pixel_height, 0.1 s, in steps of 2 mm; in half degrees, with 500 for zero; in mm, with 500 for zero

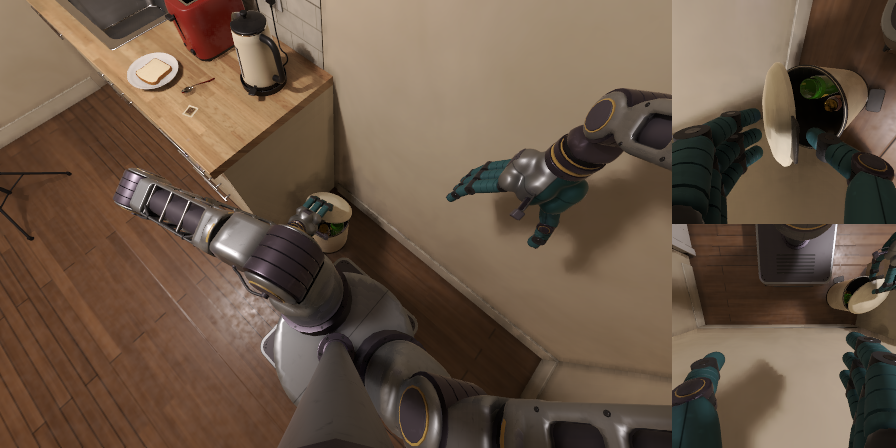R 438 665 291, 0 100 0, -73 0 68, 202, tips 0 -119 232, 37 116 235, 0 116 235, -37 116 235. L -82 1203 510, 33 74 59, -37 67 -64, 77, tips 0 54 232, 37 -51 234, 0 -51 235, -37 -51 235. Camera 1698, 0 93 36, 100 0 0

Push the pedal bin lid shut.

R496211517500500500500t500500500i500500500m500500500r500500500 L317219234503500498501t500500500i500500500m500500500r500499500
